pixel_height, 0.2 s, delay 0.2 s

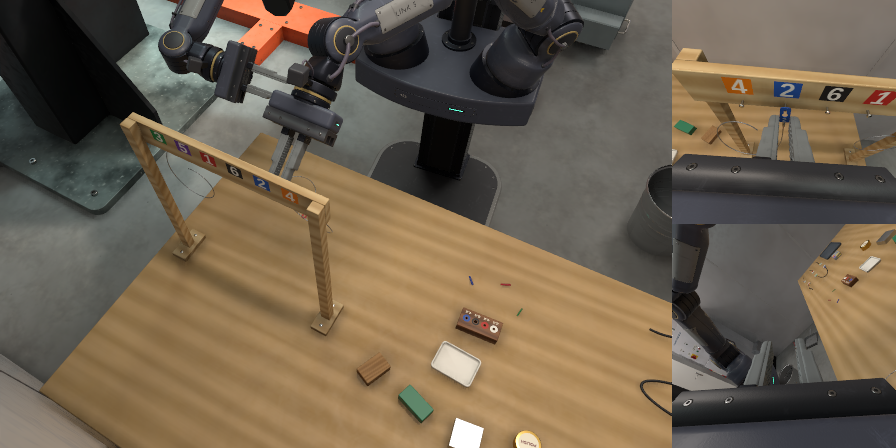R -134 711 795, 92 13 -37, -34 71 -61, 25. L -109 643 520, -41 58 -71, -87 0 50, 11. Camera 979, -3 83 55, 100 3 0

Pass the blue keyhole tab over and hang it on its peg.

R279087268 L278176336500500500489
